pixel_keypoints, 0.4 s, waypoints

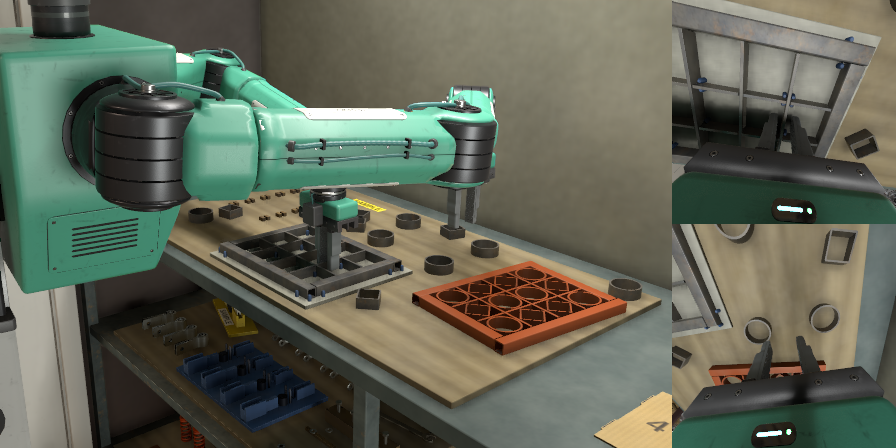R 233 -10 1439, -1 95 33, 77 -20 60, 36. L -14 65 1402, 0 94 33, 63 26 -73, 20. Base. Camera 1422, 1 -94 -33

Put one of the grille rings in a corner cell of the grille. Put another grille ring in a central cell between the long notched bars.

R629396500614495500634486500 L491434499 B500500500
